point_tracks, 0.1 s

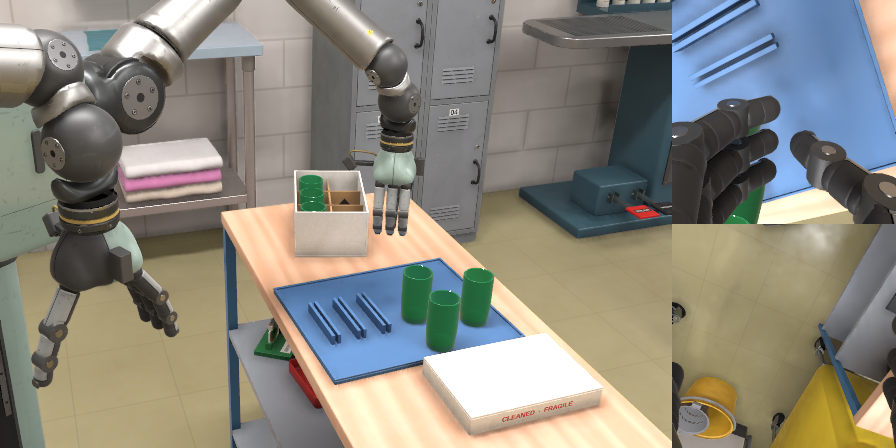R -255 130 893, -3 90 44, 66 -31 69, 126, tips 0 -75 145, 23 74 147, 0 74 147, -23 74 147. L 103 0 1519, -4 94 35, 13 -34 93, 7, tips 0 13 145, 23 -12 147, 0 -11 147, -23 -11 146. Base. Camera 1569, 3 -90 -44
0: (92.4, 244.9, 0.841)
1: (43.1, 370.5, 0.843)
2: (156.8, 315.7, 0.943)
3: (0.000, -0.075, 0.145)
4: (0.023, 0.074, 0.147)
5: (0.000, 0.074, 0.147)
6: (-0.023, 0.074, 0.147)
10: (394.2, 161.4, 1.477)
11: (390.3, 220.7, 1.531)
12: (389.4, 225.6, 1.506)
13: (0.000, 0.013, 0.145)
14: (0.023, -0.012, 0.147)
15: (0.000, -0.011, 0.147)
16: (-0.023, -0.011, 0.146)
base: (0.000, 0.000, 0.000)

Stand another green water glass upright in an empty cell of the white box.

0: (92.2, 244.9, 0.841)
1: (43.1, 370.6, 0.843)
2: (156.7, 315.6, 0.943)
10: (407.6, 173.4, 1.435)
11: (403.3, 234.2, 1.488)
12: (400.3, 239.0, 1.465)
14: (0.023, -0.011, 0.147)
